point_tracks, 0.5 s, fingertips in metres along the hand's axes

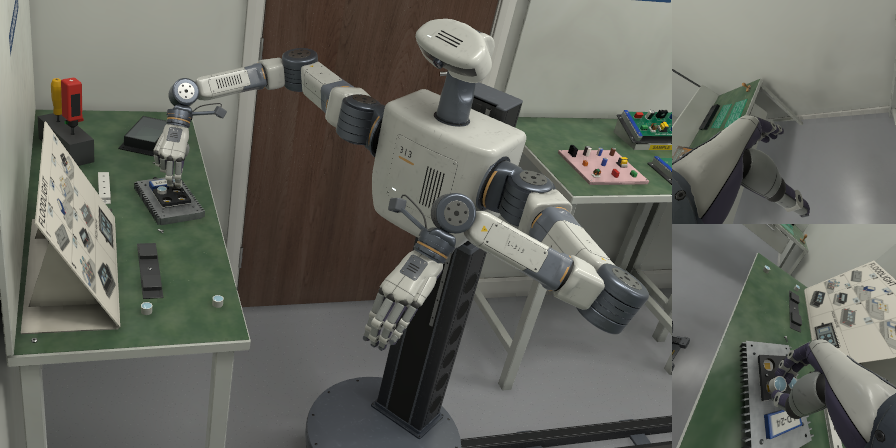R -411 -114 2078, -14 84 53, -8 52 -85, 16, tips 15 31 124, 24 63 125, 6 61 125, -10 42 56, -22 42 51. L 96 173 1422, -14 84 53, 63 -34 70, 96, tips 15 12 123, 21 -106 124, 4 -106 125, -13 -107 122, -28 -104 102. Base. Camera 1130, 14 -84 -53
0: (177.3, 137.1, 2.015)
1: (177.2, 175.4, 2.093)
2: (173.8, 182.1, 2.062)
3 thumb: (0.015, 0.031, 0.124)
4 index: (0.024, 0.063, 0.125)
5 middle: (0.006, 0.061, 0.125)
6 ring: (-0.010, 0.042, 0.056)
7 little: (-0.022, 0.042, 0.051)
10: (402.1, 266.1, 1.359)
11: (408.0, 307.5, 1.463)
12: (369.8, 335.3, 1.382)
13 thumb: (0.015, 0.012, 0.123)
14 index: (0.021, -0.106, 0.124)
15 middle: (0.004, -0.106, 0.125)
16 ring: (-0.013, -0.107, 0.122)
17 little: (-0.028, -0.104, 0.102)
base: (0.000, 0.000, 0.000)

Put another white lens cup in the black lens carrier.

0: (177.1, 139.0, 2.015)
1: (176.2, 178.4, 2.089)
2: (174.1, 182.4, 2.070)
3 thumb: (0.015, 0.040, 0.121)
4 index: (0.023, 0.057, 0.123)
5 middle: (0.006, 0.057, 0.123)
6 ring: (-0.011, 0.043, 0.056)
7 little: (-0.021, 0.042, 0.051)
10: (402.3, 266.0, 1.359)
11: (408.2, 307.4, 1.463)
12: (370.0, 335.2, 1.382)
